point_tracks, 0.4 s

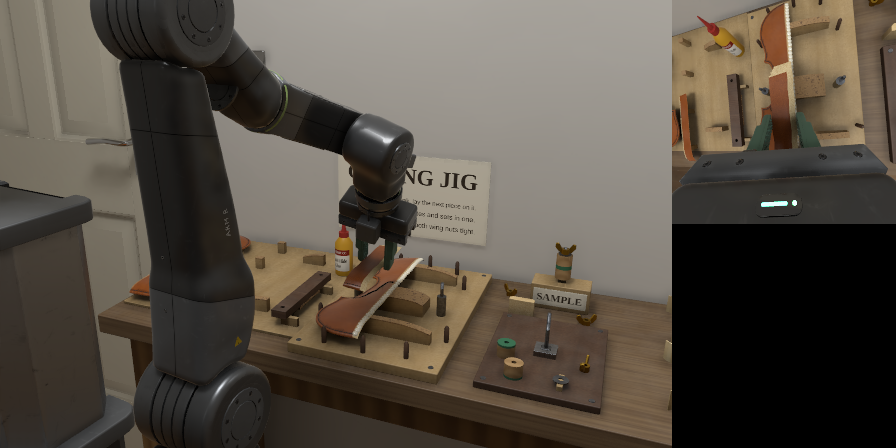R 65 53 1045, 2 70 71, 89 31 -32, 34. Base. Camera 507, -1 -95 -31
0: (377.1, 202.1, 0.960)
1: (359.7, 250.5, 1.054)
2: (390.3, 261.3, 1.036)
base: (0.000, 0.000, 0.000)

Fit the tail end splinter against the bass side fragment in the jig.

0: (387.4, 234.8, 0.954)
1: (370.8, 281.3, 1.047)
2: (397.4, 291.2, 1.032)
